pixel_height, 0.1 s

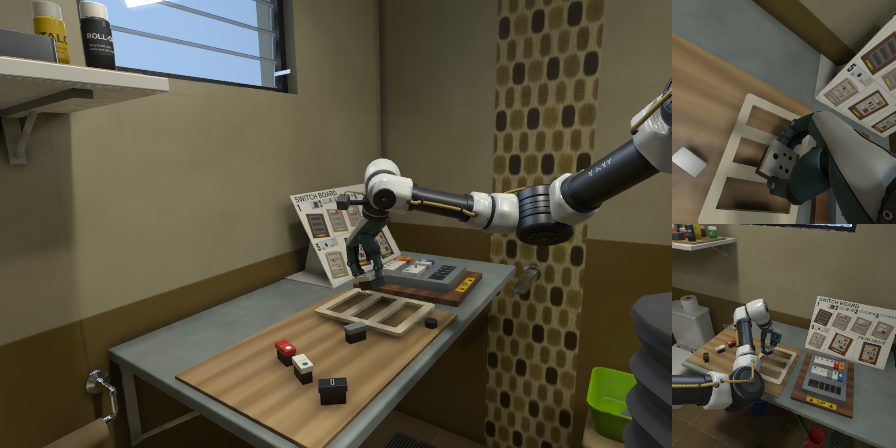R 65 279 863, 22 96 -17, -58 27 77, 41, tips 15 19 124, 24 74 126, 7 75 125, -10 43 56, -22 42 51. Base. Camera 393, -1 18 98, 100 4 0

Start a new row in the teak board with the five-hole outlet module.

R369270114508531501486t502524494i499487498m499488497r500500500l500500500 B500500500
